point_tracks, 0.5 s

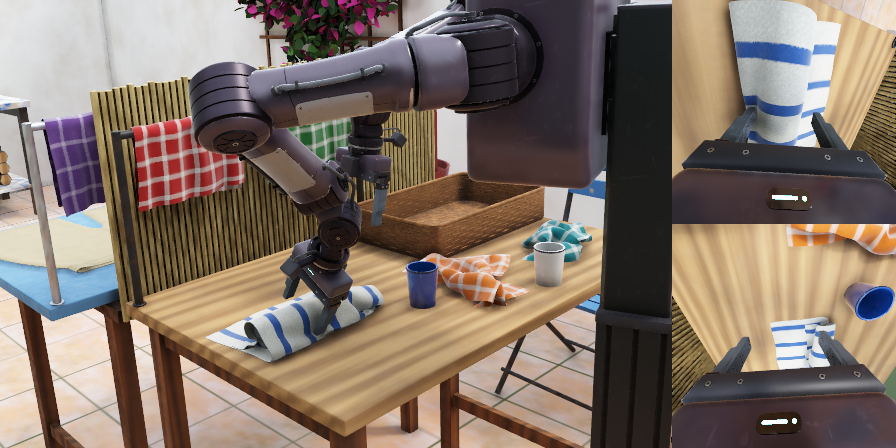R 41 -23 1513, -11 96 27, 68 27 -69, 98. L -55 151 1347, -29 73 61, -61 -64 47, 82. Camera 583, -5 -95 -29
0: (363.0, 151.5, 1.481)
1: (335.7, 203.8, 1.553)
2: (377.2, 219.1, 1.472)
10: (323.3, 260.9, 1.273)
11: (287.2, 289.2, 1.371)
12: (321.3, 329.2, 1.323)

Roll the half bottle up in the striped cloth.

0: (363.1, 151.5, 1.481)
1: (335.7, 203.8, 1.553)
2: (377.3, 219.1, 1.472)
10: (324.1, 265.7, 1.276)
11: (288.3, 293.5, 1.373)
12: (320.8, 332.4, 1.328)
